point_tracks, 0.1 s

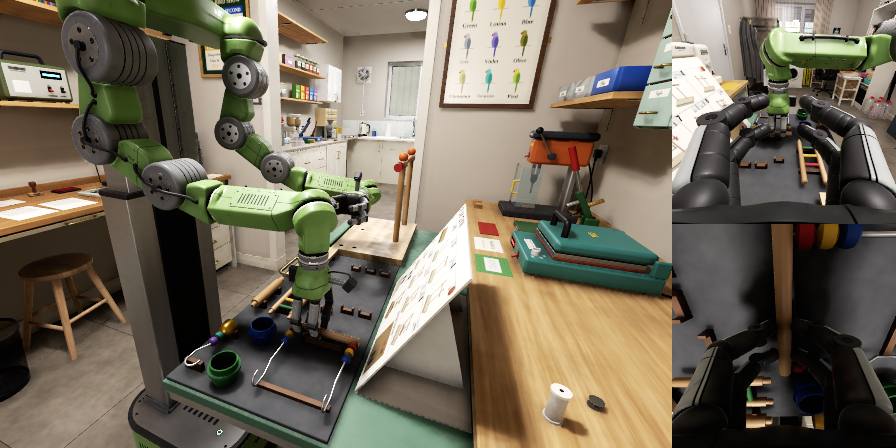R -48 220 649, -3 94 33, -36 30 -89, 10, tips 18 -12 146, 18 14 146, -18 13 146, -18 -13 146. L 18 -27 789, -34 29 -89, -94 -14 31, 30, tips 19 23 147, 18 -23 147, -18 -23 147, -18 23 146. Base. Camera 462, 3 -94 -33
0: (312.4, 276.3, 0.610)
1: (315.3, 322.2, 0.663)
2: (309.3, 330.7, 0.636)
3: (0.018, -0.012, 0.146)
4: (0.018, 0.014, 0.146)
5: (-0.018, 0.013, 0.146)
6: (-0.018, -0.013, 0.146)
10: (354.8, 201.9, 0.897)
11: (332.7, 211.4, 0.797)
12: (351.1, 213.9, 0.782)
13: (0.019, 0.023, 0.147)
14: (0.018, -0.023, 0.147)
15: (-0.018, -0.023, 0.147)
16: (-0.018, 0.023, 0.146)
base: (0.000, 0.000, 0.000)

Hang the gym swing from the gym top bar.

0: (312.5, 266.8, 0.604)
1: (314.5, 315.1, 0.653)
2: (310.6, 320.6, 0.635)
3: (0.018, 0.002, 0.139)
4: (0.018, -0.009, 0.135)
5: (-0.018, -0.009, 0.136)
6: (-0.018, 0.008, 0.136)
10: (354.9, 201.9, 0.897)
11: (332.7, 211.4, 0.797)
12: (351.2, 213.9, 0.782)
14: (0.018, -0.024, 0.147)
